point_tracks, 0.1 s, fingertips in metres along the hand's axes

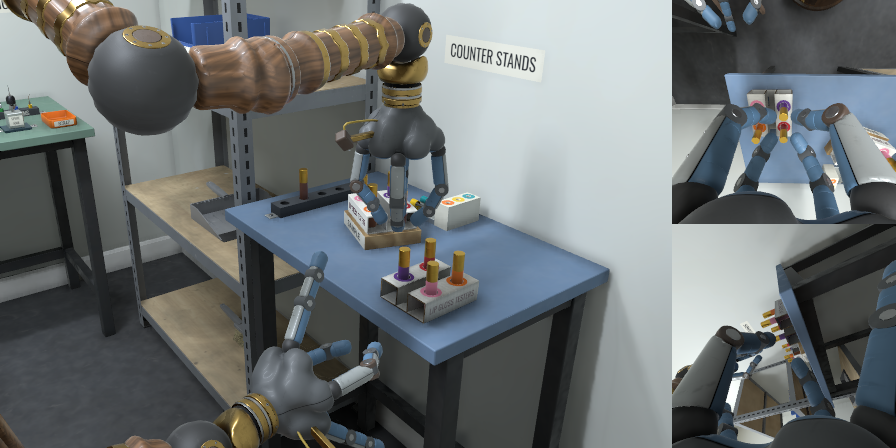R 29 182 940, 67 -31 68, -69 9 72, 40, tips 0 -30 179, 146 0 158, 0 30 179, -146 0 157. L 101 -15 1048, 2 92 40, -99 -4 14, 35, tips 0 27 179, 28 0 179, 0 -28 179, -27 0 179. Base. Camera 1366, 0 -91 -40
0: (296.3, 389.3, 0.859)
1: (370.5, 350.6, 0.919)
2: (340.9, 348.4, 0.962)
3 thumb: (0.000, -0.030, 0.179)
4 index: (0.146, 0.000, 0.158)
5 middle: (0.000, 0.030, 0.179)
6 ring: (-0.146, 0.000, 0.157)
10: (399.6, 141.2, 1.000)
11: (380.6, 212.7, 1.052)
12: (415.2, 214.1, 1.044)
13 thumb: (0.000, 0.027, 0.179)
14 index: (0.028, 0.000, 0.179)
15 middle: (0.000, -0.028, 0.179)
16 ring: (-0.027, 0.000, 0.179)
base: (0.000, 0.000, 0.000)

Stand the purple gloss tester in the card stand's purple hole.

0: (296.5, 389.2, 0.859)
1: (370.7, 350.6, 0.919)
2: (341.1, 348.4, 0.962)
3 thumb: (0.000, -0.029, 0.179)
4 index: (0.145, 0.000, 0.158)
5 middle: (0.000, 0.029, 0.178)
6 ring: (-0.146, 0.000, 0.158)
10: (396.9, 135.8, 0.993)
11: (378.5, 208.1, 1.045)
12: (413.3, 209.2, 1.037)
14 index: (0.027, 0.000, 0.179)
